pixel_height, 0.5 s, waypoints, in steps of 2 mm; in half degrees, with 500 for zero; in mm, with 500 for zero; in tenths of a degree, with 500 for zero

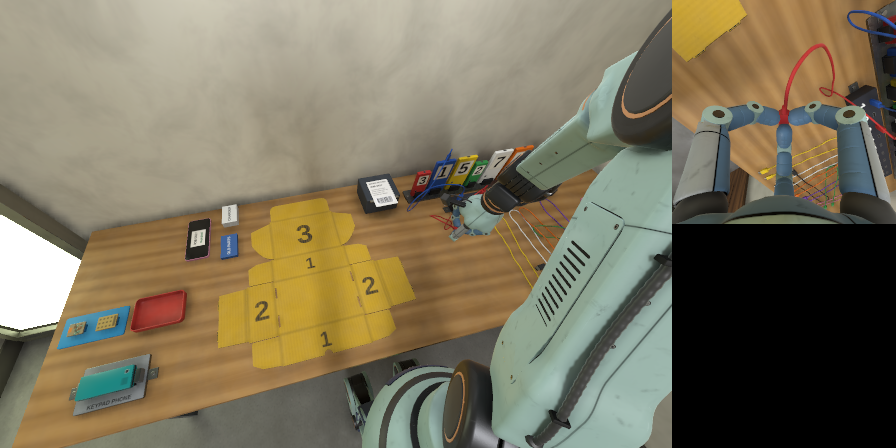R 333 582 391, -9 98 18, 74 -5 67, 9, tips 0 -13 132, 12 7 132, -9 6 129. Base. Camera 1509, 0 82 58, 100 0 0

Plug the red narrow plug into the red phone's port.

R449202473526414480491t500502499i497495497m500500500 B500500500
